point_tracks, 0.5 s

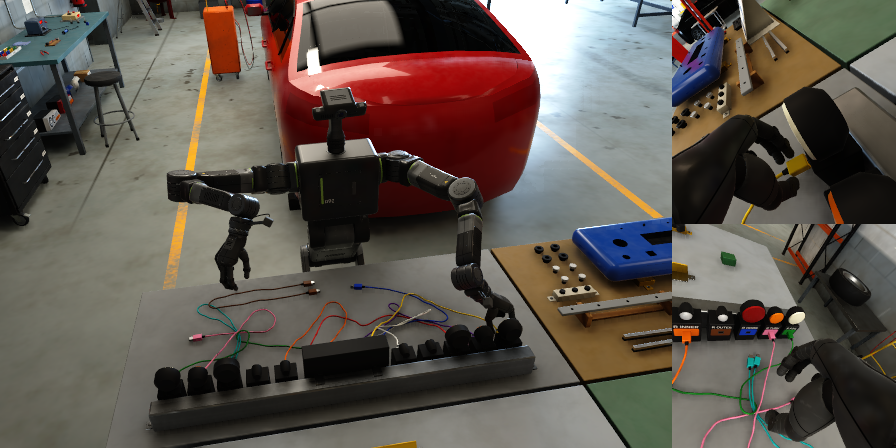R -287 168 1535, 14 87 47, -52 47 -71, 44, tips 15 17 124, 23 76 125, 7 76 126, -10 41 66, -21 39 60. L 493 320 1559, 6 90 43, -98 13 -13, 23, tips 15 -28 124, 24 -66 125, 7 -66 125, -10 -41 62, -22 -40 56. Base. Camera 1191, -3 -84 -55
0: (229.2, 245.3, 1.479)
1: (245.7, 273.7, 1.558)
2: (231.6, 285.5, 1.512)
3: (0.015, 0.017, 0.124)
4: (0.023, 0.076, 0.125)
5: (0.007, 0.076, 0.126)
6: (-0.010, 0.041, 0.066)
7: (-0.021, 0.039, 0.060)
10: (500.8, 295.4, 1.508)
11: (491.2, 329.9, 1.557)
12: (504.5, 327.7, 1.562)
13: (0.015, -0.028, 0.124)
14: (0.024, -0.066, 0.125)
15: (0.007, -0.066, 0.125)
16: (-0.010, -0.041, 0.062)
17: (-0.022, -0.040, 0.056)
base: (0.000, 0.000, 0.000)

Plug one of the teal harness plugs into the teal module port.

0: (229.3, 245.1, 1.479)
1: (245.8, 273.6, 1.558)
2: (231.7, 285.4, 1.513)
4: (0.024, 0.077, 0.126)
5: (0.007, 0.076, 0.125)
7: (-0.021, 0.040, 0.060)
10: (497.9, 290.6, 1.525)
11: (488.1, 324.7, 1.575)
12: (501.5, 322.8, 1.579)
14: (0.024, -0.065, 0.125)
16: (-0.010, -0.041, 0.066)
17: (-0.022, -0.040, 0.058)
